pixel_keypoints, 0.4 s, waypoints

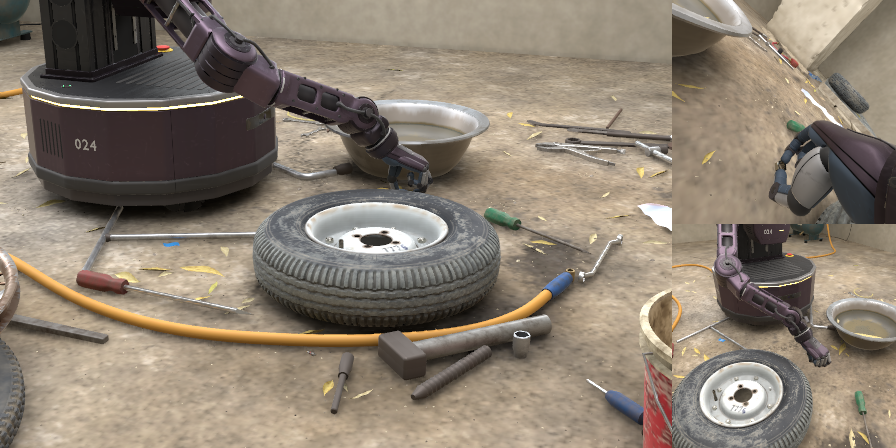R 145 -51 1905, 8 93 37, 99 -12 11, 4, tips 14 27 90, 16 49 91, 6 38 54, -8 35 49, -18 35 44. Camera 688, 0 -93 -36

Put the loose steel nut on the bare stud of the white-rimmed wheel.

R555315474568406475577402473t500504499i500497498m500500500r500500500l500499500
